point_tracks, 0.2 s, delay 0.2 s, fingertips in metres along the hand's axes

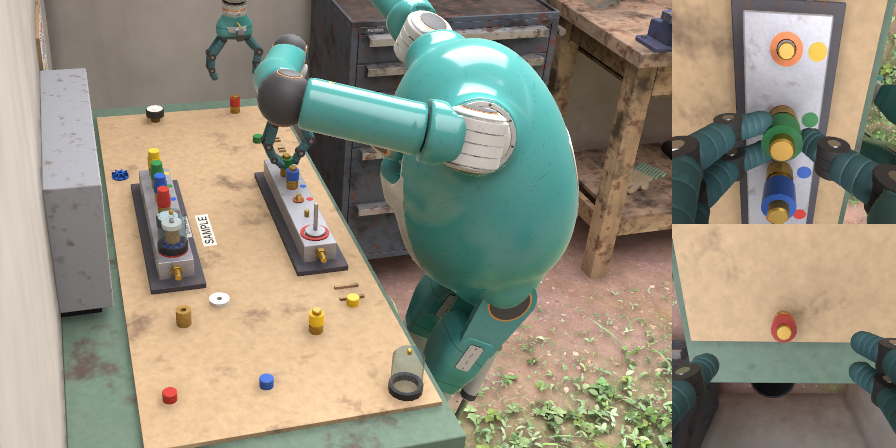R -252 -381 2248, -5 85 52, -94 14 -31, 90, tips 0 -54 146, 12 53 147, -12 53 147. L -103 -138 1903, -5 86 51, 96 -10 26, 16, tips 0 18 144, 12 -16 145, -12 -15 146. Base. Camera 973, 5 -85 -52
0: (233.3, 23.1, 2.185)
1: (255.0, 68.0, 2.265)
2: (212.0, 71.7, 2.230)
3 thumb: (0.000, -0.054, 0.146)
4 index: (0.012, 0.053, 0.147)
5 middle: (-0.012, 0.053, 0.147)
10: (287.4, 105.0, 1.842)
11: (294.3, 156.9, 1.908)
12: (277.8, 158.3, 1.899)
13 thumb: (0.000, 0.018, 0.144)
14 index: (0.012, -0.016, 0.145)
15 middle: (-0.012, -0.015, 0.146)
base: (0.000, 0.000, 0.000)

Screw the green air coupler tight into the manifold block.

0: (233.1, 23.3, 2.186)
1: (255.0, 68.2, 2.265)
2: (211.8, 71.9, 2.230)
10: (286.9, 104.7, 1.841)
11: (289.4, 158.8, 1.897)
12: (281.7, 155.8, 1.908)
13 thumb: (0.000, -0.019, 0.120)
14 index: (0.012, 0.015, 0.130)
15 middle: (-0.012, 0.017, 0.129)
